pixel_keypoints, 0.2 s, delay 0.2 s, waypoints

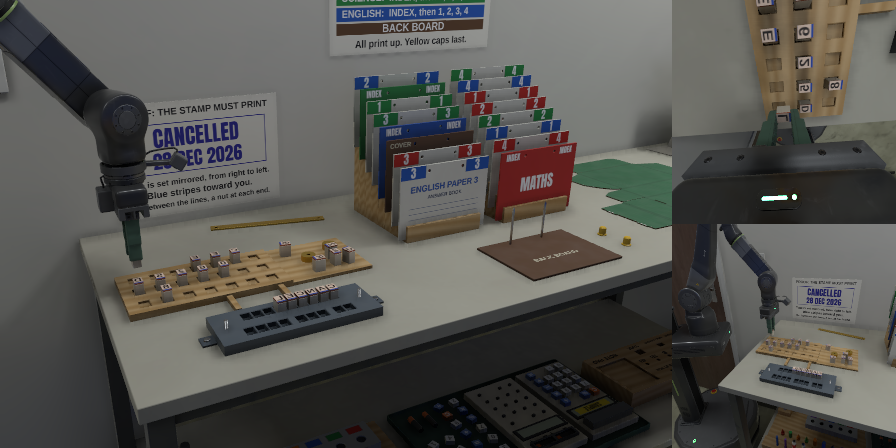R -336 43 1062, 0 93 36, 45 32 -83, 19. Base. Camera 1343, 0 -93 -36

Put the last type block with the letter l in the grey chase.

R333439464338542458342550472 B500500500
